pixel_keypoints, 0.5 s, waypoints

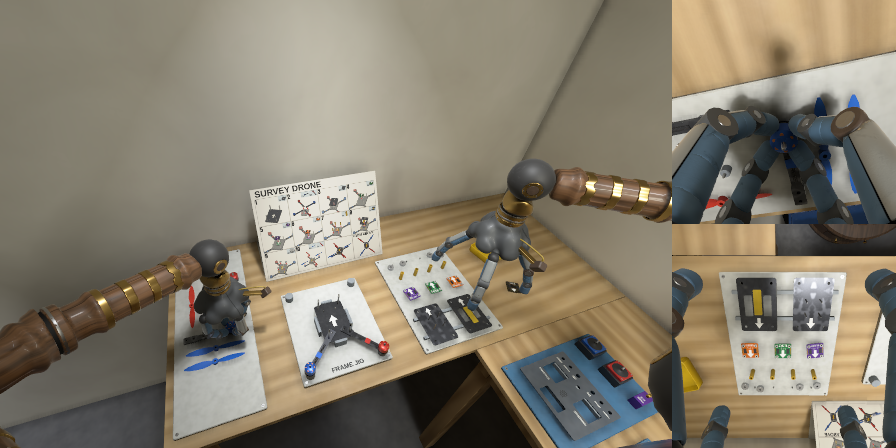R 366 121 819, -6 74 68, -90 -33 29, 195, tips 0 -110 179, 109 0 179, 0 109 179, -109 0 179. L -292 281 888, -6 73 68, 79 45 -42, 21, tips 0 21 178, 21 0 178, 0 -20 178, -20 0 178. Base. Camera 852, 6 -73 -68

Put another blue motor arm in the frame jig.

R660520501t500500500m500500500r500500500 L439565513446608517438603505t500484491i479499488m500524486r522500487 B500500500
